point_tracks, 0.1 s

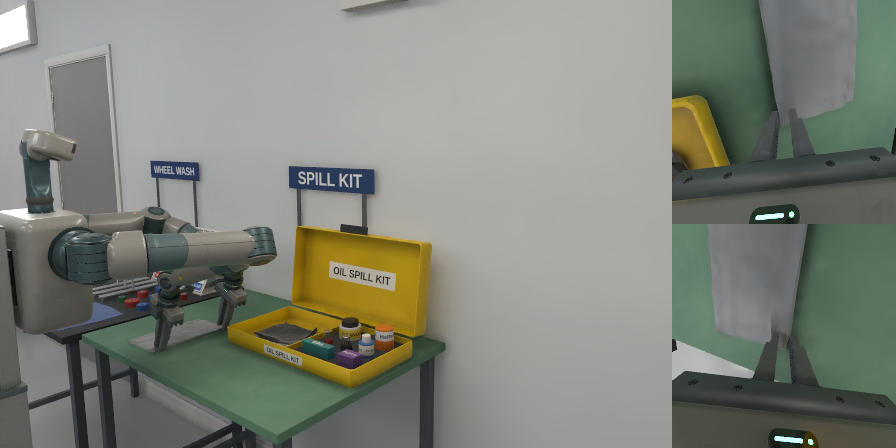R -574 395 1822, -26 88 39, 70 46 -55, 18. L -407 361 2008, -26 88 39, -70 -46 55, 18. Base. Camera 697, -1 -99 -16
0: (164.8, 313.8, 1.775)
1: (156.4, 340.4, 1.833)
2: (162.6, 347.1, 1.812)
10: (228.4, 295.5, 1.961)
11: (219.0, 320.1, 2.019)
12: (225.2, 326.0, 1.998)
base: (0.000, 0.000, 0.000)

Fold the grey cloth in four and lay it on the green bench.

0: (165.6, 305.7, 1.767)
1: (157.4, 333.3, 1.823)
2: (164.3, 340.1, 1.801)
10: (228.1, 288.2, 1.954)
11: (218.7, 313.8, 2.009)
12: (225.8, 319.8, 1.987)
